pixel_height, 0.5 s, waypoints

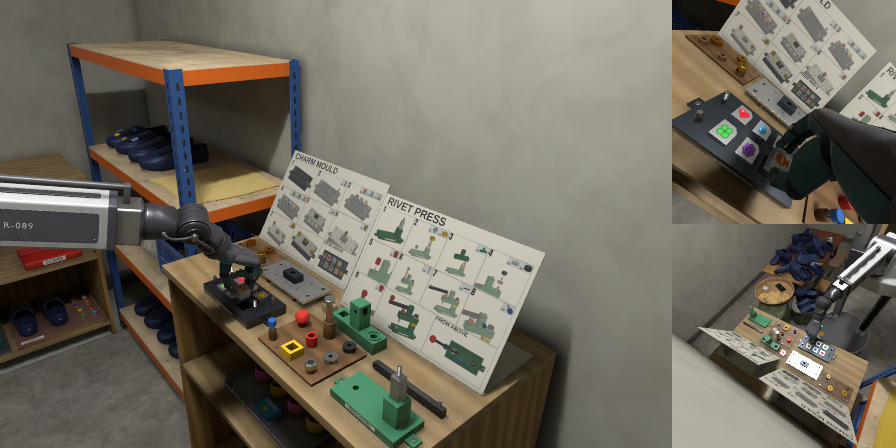R -219 630 1051, -1 100 1, 75 0 66, 27, tips 15 27 122, 24 69 123, 6 69 123, -8 28 64, -17 31 56. Base. Camera 704, 0 40 91, 100 -1 0

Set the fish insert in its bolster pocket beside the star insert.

R242293057499503499485t502518494i499491498m500490496r500500500l500500501 B500500500
